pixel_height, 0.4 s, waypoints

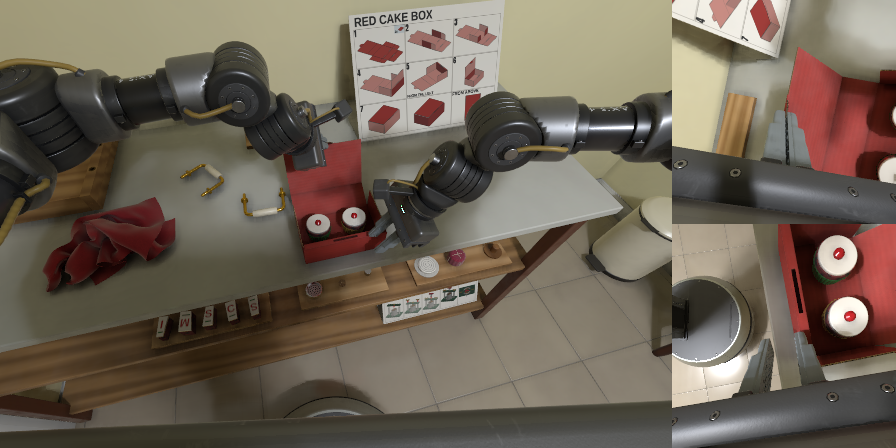R 84 518 336, -46 89 1, -27 -15 95, 25. L -29 433 518, 26 70 67, 19 64 -74, 1. Base. Camera 588, 0 81 59, 100 0 0

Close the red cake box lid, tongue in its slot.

R378240067499500500499 L321142156500499500540
